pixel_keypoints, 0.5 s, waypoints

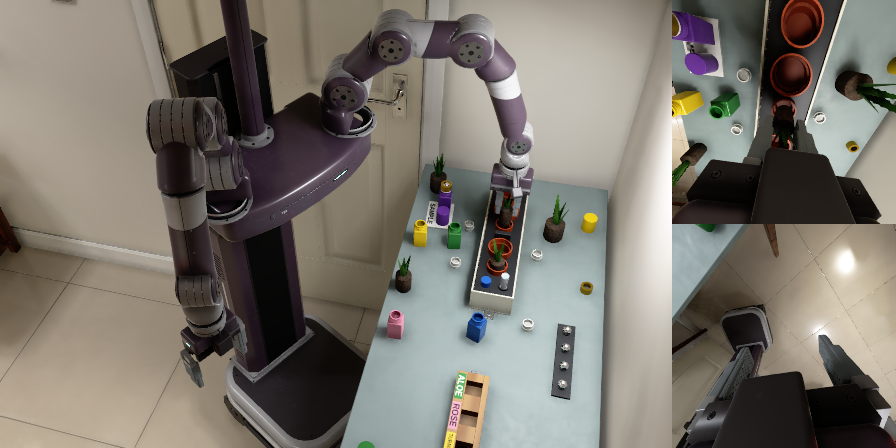R -223 264 1385, 5 70 71, -72 52 -47, 94. L 428 -40 1813, 5 71 71, 96 16 -22, 31. Base. Camera 2210, -5 -70 -71

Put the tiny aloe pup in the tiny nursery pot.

R372647500 L674426505677482505659478504 B500500500
